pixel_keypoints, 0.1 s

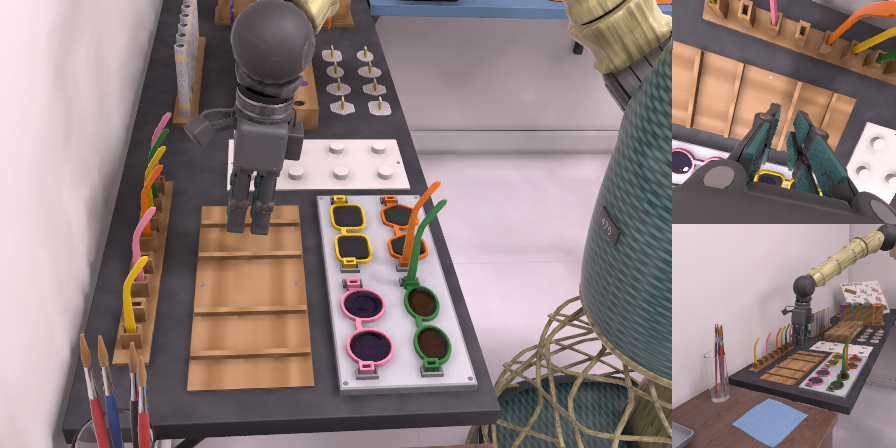R -109 -14 890, -19 77 61, -10 -63 77, 20. Camera 640, 6 -78 -63

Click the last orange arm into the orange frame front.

R385348516375484515376454514
